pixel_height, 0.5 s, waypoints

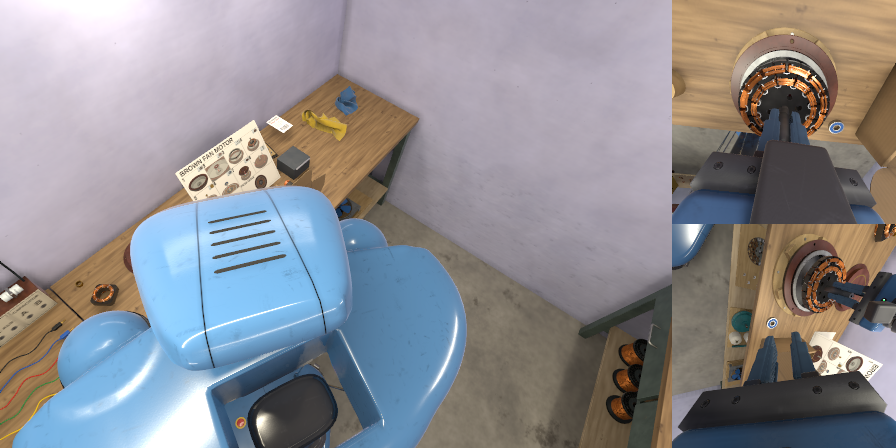R -133 1150 548, -42 86 31, -89 -46 7, 22. L -337 1245 590, 0 100 0, 63 0 78, 16. Base. Camera 1380, 9 83 56, 99 -11 0

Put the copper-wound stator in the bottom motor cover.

R257274231500500500500 L203275115500500500484 B500500500
